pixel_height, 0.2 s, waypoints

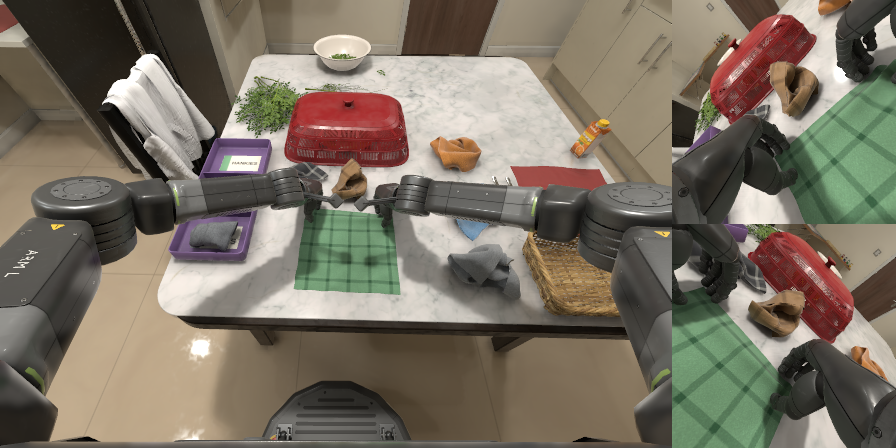R 124 624 489, 1 100 1, -16 -1 99, 32, tips 15 24 124, 21 70 125, 4 70 125, -13 70 122, -28 72 109. L -62 624 504, 0 100 1, -26 1 -97, 30, tips 15 -24 124, 21 -69 125, 4 -69 125, -13 -70 121, -28 -72 109. Base. Head 0 52. Camera 641, 0 80 60, 100 0 0

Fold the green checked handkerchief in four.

R382216015500500500501t500500500i500499500m500500500r500500500l500500500 L312211015500500500501t500500500i500500500m500500500r500499500l500499500 E499499
